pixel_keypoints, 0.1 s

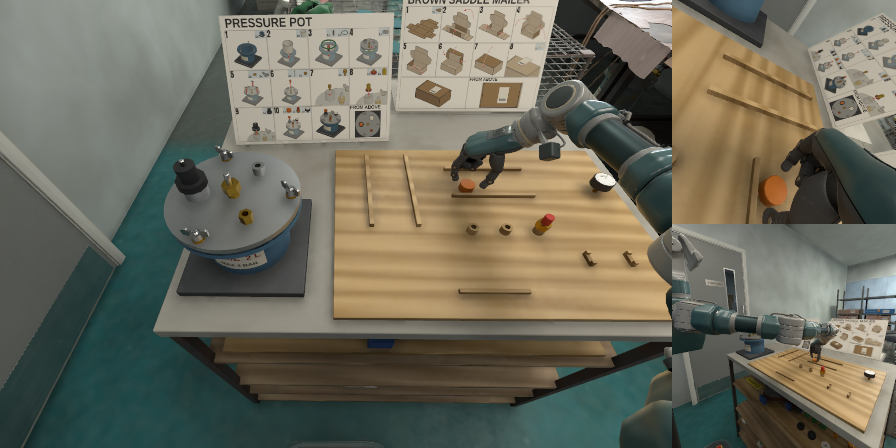R 306 -101 711, 1 62 78, -92 -31 25, 29, tips 15 16 124, 15 77 125, 6 44 74, -10 40 65, -21 39 59. Base. Head 0 52. Camera 540, 0 -62 -79

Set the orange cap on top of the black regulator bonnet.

R649375518642443515618433517t500500500i500500500m500500500r500500500l501500499 B500500500
